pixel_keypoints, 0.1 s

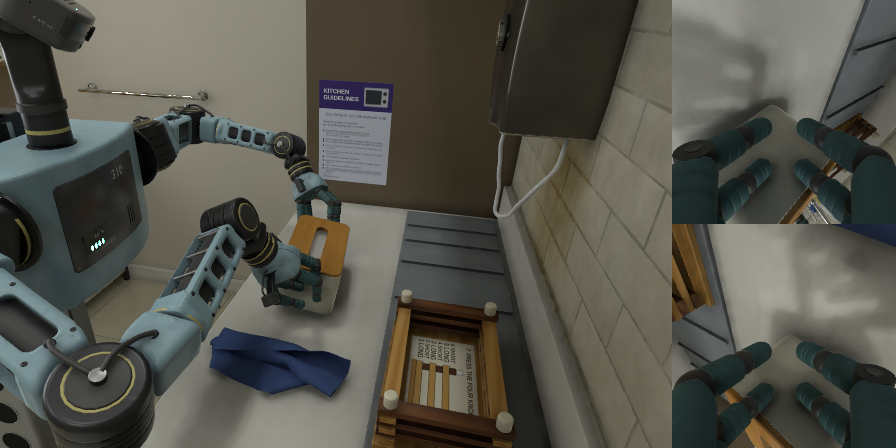R -54 125 823, 48 57 67, -87 38 31, 18, tips 19 -17 131, 19 17 131, -19 17 131, -19 -16 131. L -23 5 1061, 43 89 -18, 82 -46 -34, 18, tips 19 17 131, 19 -17 131, -19 -18 131, -19 16 130. Base. Camera 563, 2 -89 -45

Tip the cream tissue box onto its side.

R447535491482587503461592501t500500500i500500500m500501501r500499501 L477428485499495491481504491t500500500i500500500m500501501r500501501 B500500500
